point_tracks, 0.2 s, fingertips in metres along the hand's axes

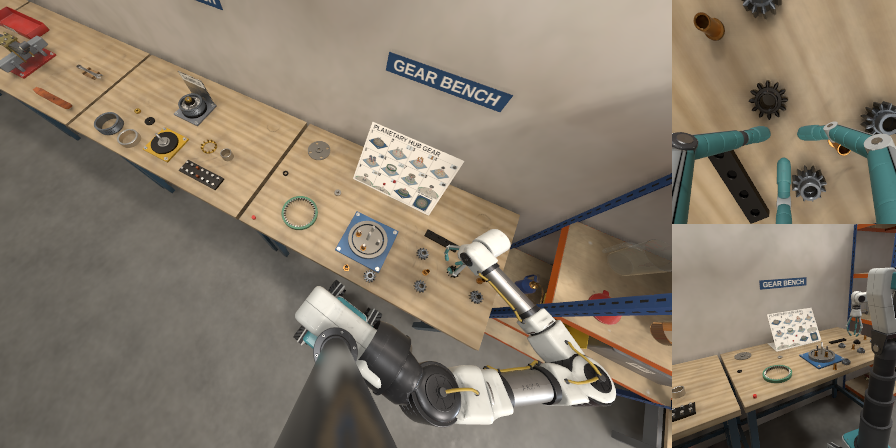R 485 168 1047, 0 36 93, -100 5 -2, 33, tips 0 -23 199, 20 12 199, -20 11 199. Base. Camera 1124, 0 -36 -93
0: (464.1, 256.2, 0.935)
1: (456.7, 262.6, 1.047)
2: (444.1, 263.2, 1.047)
3 thumb: (0.000, -0.023, 0.199)
4 index: (0.020, 0.012, 0.199)
5 middle: (-0.020, 0.011, 0.199)
base: (0.000, 0.000, 0.000)

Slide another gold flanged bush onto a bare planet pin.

0: (482.6, 264.2, 0.935)
1: (473.3, 269.7, 1.047)
2: (460.7, 270.3, 1.047)
4 index: (0.020, 0.011, 0.199)
5 middle: (-0.019, 0.011, 0.199)
